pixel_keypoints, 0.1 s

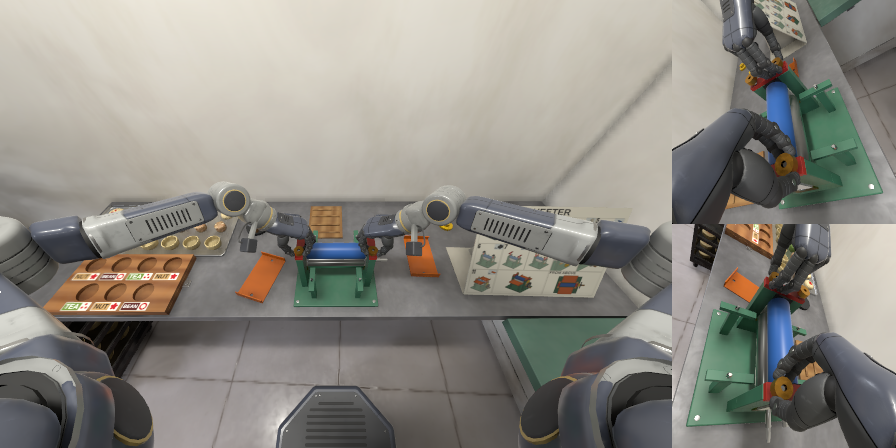R 104 75 620, 0 67 74, -91 -32 28, 19, tips 14 31 124, 24 63 125, 7 67 125, -10 43 56, -22 42 51. L -104 75 620, 0 66 75, -97 19 -17, 18, tips 16 -30 124, 24 -63 125, 7 -64 125, -10 -42 56, -22 -42 51. Base. Head 0 48. Camera 1530, 0 -67 -75

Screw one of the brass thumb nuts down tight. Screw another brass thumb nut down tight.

R543495502540541502534535501t502521493i498492497m499487495r499500501l501500500 L455495502458538507465538496t501475490i497514495m499513495r500500501l500500500
